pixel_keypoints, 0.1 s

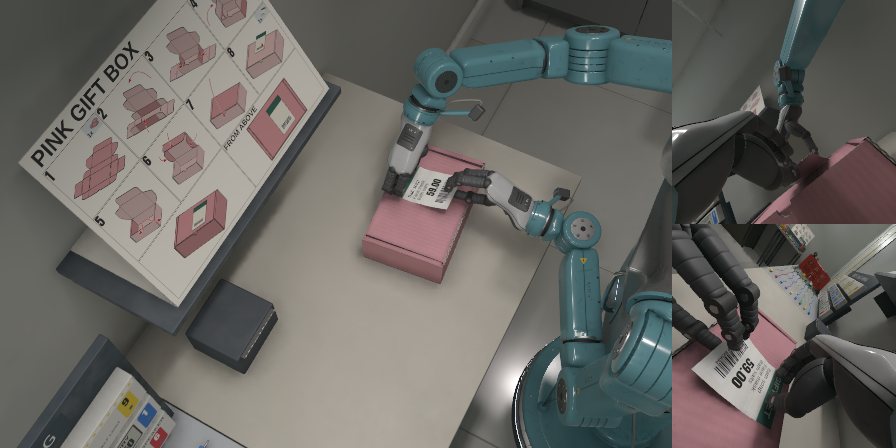R 127 -81 1502, 0 45 89, -55 74 -38, 24, tips 15 28 124, 21 67 125, 4 68 125. L 218 -63 1462, -78 -5 62, 49 56 67, 18, tips 15 -30 124, 21 -63 125, 4 -63 125. Base. Camera 1377, -7 -48 -88

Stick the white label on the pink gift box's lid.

R573384506574421506561450505t500497501i500501501m500500500 L686457494627463493621446495t500500500i501500500m500500500 B500500500
